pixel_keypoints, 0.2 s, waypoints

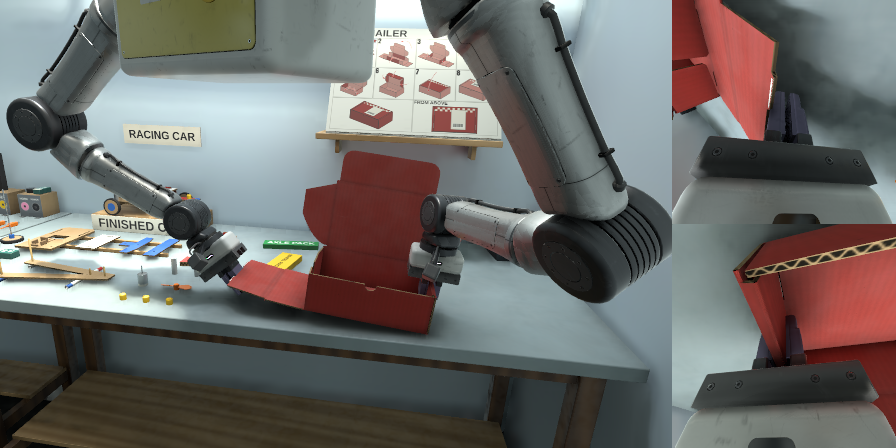R 177 146 805, -14 95 29, -98 -18 9, 8. L -195 126 855, 60 79 14, -79 56 27, 4. Base. Camera 395, 4 -96 -28

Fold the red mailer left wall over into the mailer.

R598524501593611501583609500 L374506490401584496419565487 B500500500
